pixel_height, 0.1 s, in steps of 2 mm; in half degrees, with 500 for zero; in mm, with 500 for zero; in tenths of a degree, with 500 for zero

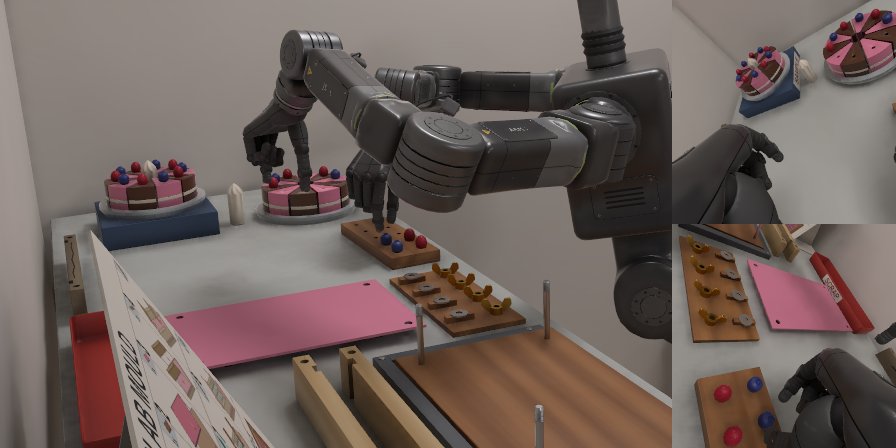R 51 414 1441, 0 100 0, -46 0 -89, 16, tips 15 25 124, 15 69 126, 6 43 74, -10 40 66, -21 39 60. L -103 324 1395, 0 100 0, 67 0 -74, 53, tips 15 -1 124, 15 -93 125, 6 -44 74, -10 -40 66, -21 -39 59. Base. Camera 1337, -2 28 96, 100 7 0

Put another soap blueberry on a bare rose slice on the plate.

R384220460500500500499t500500500i500500499m500500500r500500500l500500500 L284178506500500500501t500501500i500500500m500500500r500500499l500500500 B500500500
